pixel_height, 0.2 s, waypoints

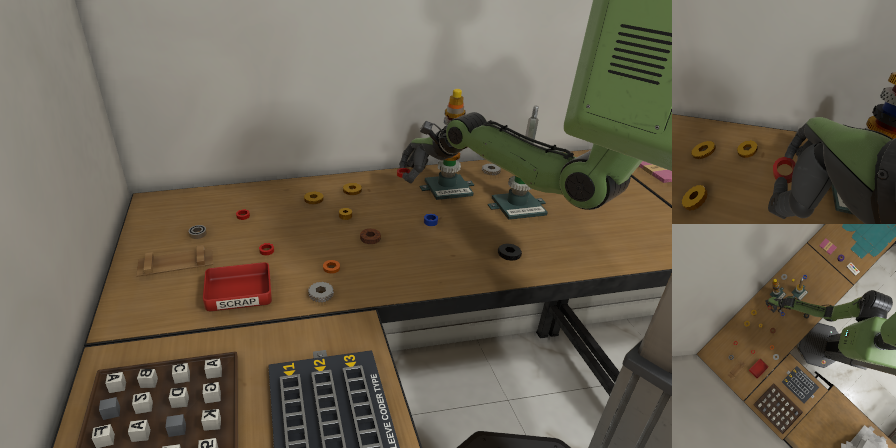R 149 624 1129, -51 86 -3, -6 0 100, 17, tips 18 24 107, 18 67 108, 6 45 64, -10 43 57. Base. Camera 704, -1 56 83, 100 2 0

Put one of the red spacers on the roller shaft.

R402167103500500500485t500502499i501494498m500500500r500500500 B500500500
